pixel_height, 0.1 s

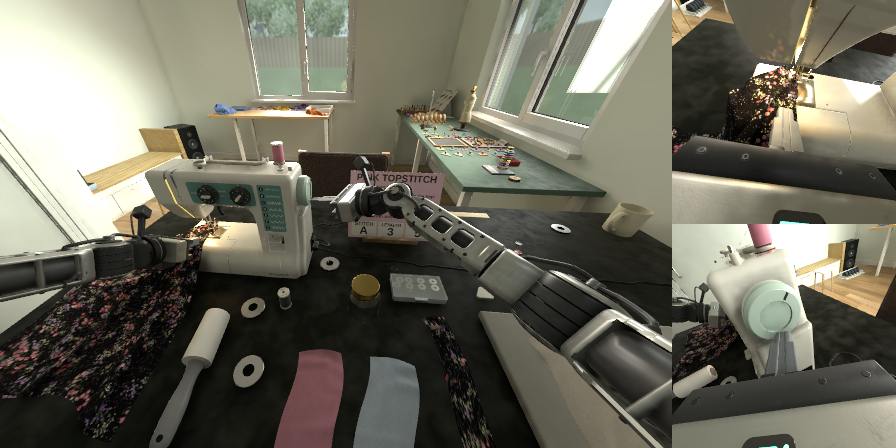R -50 275 499, -87 25 42, 43 0 90, 0. L -391 385 479, 9 49 86, 99 5 -13, 0. Base. Head 6 34. Camera 478, 0 56 83, 100 0 0

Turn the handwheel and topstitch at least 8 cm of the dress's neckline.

R315197204500500499501 L192241091499500500501 B500500500 E500500
